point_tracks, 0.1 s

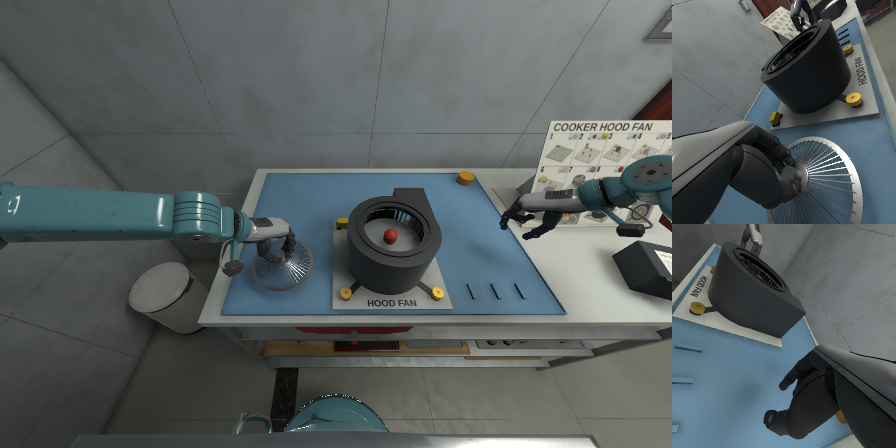R 447 16 556, 0 66 75, -78 -47 41, 20, tips 15 22 124, 15 71 125, 6 43 74. L -135 72 542, 0 66 75, -71 53 -46, 16, tips 16 -31 124, 24 -61 125, 6 -61 125. Base. Head 0 49. Camera 1333, 0 -66 -75
0: (549.9, 192.5, 0.466)
1: (524.1, 233.2, 0.548)
2: (506.3, 225.5, 0.564)
3: (0.015, 0.022, 0.124)
4: (0.015, 0.071, 0.125)
5: (0.006, 0.043, 0.074)
10: (268.0, 219.7, 0.452)
11: (273.0, 257.3, 0.534)
12: (285.2, 248.6, 0.550)
13: (0.016, -0.031, 0.124)
14: (0.024, -0.061, 0.125)
15: (0.006, -0.061, 0.125)
base: (0.000, 0.000, 0.000)
head: (0.000, 0.851)

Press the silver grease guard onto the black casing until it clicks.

0: (550.0, 192.5, 0.466)
1: (524.1, 233.1, 0.548)
2: (506.4, 225.5, 0.564)
5: (0.006, 0.044, 0.073)
10: (270.4, 199.2, 0.412)
11: (278.2, 241.3, 0.498)
12: (285.7, 236.1, 0.508)
13: (0.018, -0.053, 0.116)
14: (0.022, -0.050, 0.121)
15: (0.005, -0.050, 0.120)
head: (-0.003, 0.852)
